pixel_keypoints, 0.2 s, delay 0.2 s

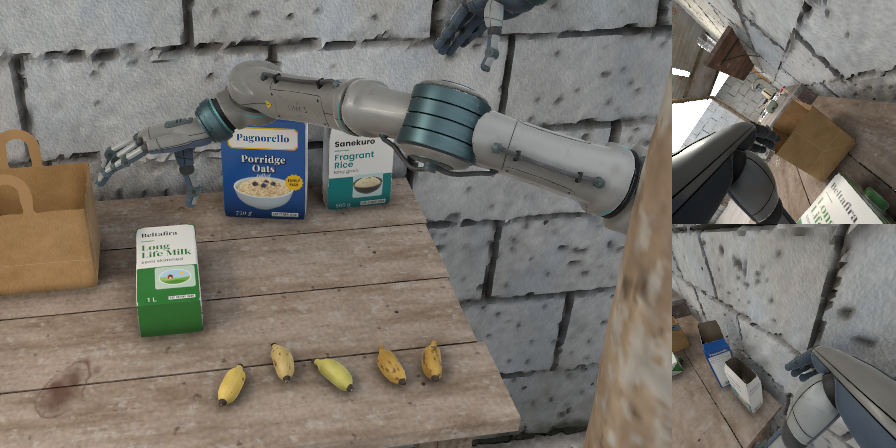R 205 -275 1419, -41 90 18, -55 -40 74, 93, tips 15 -10 122, 21 103 119, 4 105 123, -13 105 119, -28 101 98. L -278 -50 1295, -34 89 32, 93 28 23, 93, tips 15 18 118, 21 -112 115, 4 -113 118, -13 -113 115, -28 -109 93. Camera 1646, 2 -83 -56

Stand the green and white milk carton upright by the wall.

R657144500 L335374506367499497290491499t500500500r500500500l500500500
